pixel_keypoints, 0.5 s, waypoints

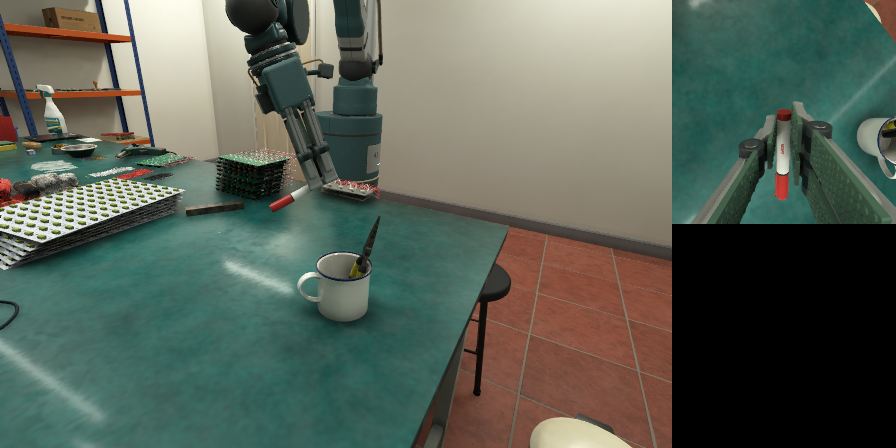R -35 -101 692, 34 84 42, 32 32 -89, 16. Camera 346, 2 -92 -39

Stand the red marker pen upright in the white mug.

R419329264484397250486400250
